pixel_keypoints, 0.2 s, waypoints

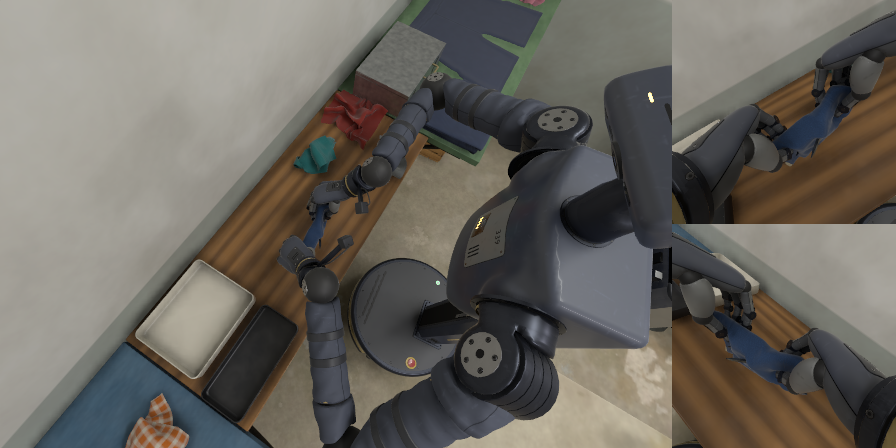R -41 -17 850, -17 61 77, -97 -23 -3, 1, tips 14 41 123, 24 59 126, 6 56 124, -10 43 56, -22 42 51. L -85 70 810, 9 12 99, 77 63 -14, 6, tips 16 -40 122, 21 -60 124, 4 -62 125, -12 -58 121, -28 -60 109. Base. Camera 876, 7 -38 -92

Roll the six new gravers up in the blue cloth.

R491445500487490499482488500t502511496i499493497m500496498r500500500l500499500 L458534500470541500465534499t500499500i500501500m500500500r500500500l500500500 B503500512
